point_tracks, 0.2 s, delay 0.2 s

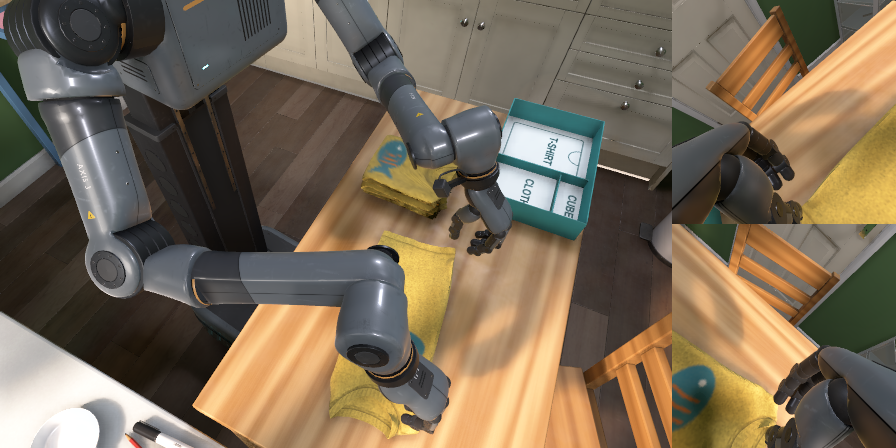R 96 244 611, -22 52 83, 89 45 -5, 23, tips 17 27 123, 25 66 125, 6 66 125, -14 66 121. L 239 29 772, -23 49 84, -83 -54 9, 23, tips 17 -27 124, 25 -66 125, 6 -66 125, -14 -67 121. Base. Camera 1541, -1 -60 -80
0: (434.8, 372.0, 0.511)
1: (387.5, 383.4, 0.612)
2: (413.8, 397.2, 0.610)
3: (0.017, 0.027, 0.123)
4: (0.025, 0.066, 0.125)
5: (0.006, 0.066, 0.125)
6: (-0.014, 0.066, 0.121)
10: (501.2, 204.2, 0.671)
11: (454.6, 232.3, 0.774)
12: (474.5, 244.9, 0.770)
13: (0.017, -0.027, 0.124)
14: (0.025, -0.066, 0.125)
15: (0.006, -0.066, 0.125)
16: (-0.014, -0.067, 0.121)
base: (0.000, 0.000, 0.000)

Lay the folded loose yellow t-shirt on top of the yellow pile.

0: (385.7, 346.8, 0.493)
1: (356.6, 366.4, 0.596)
2: (383.8, 381.5, 0.587)
6: (-0.015, 0.066, 0.121)
10: (493.1, 190.1, 0.642)
11: (453.7, 223.4, 0.748)
12: (474.4, 237.5, 0.737)
14: (0.026, -0.066, 0.125)
15: (0.006, -0.067, 0.125)
16: (-0.015, -0.067, 0.121)
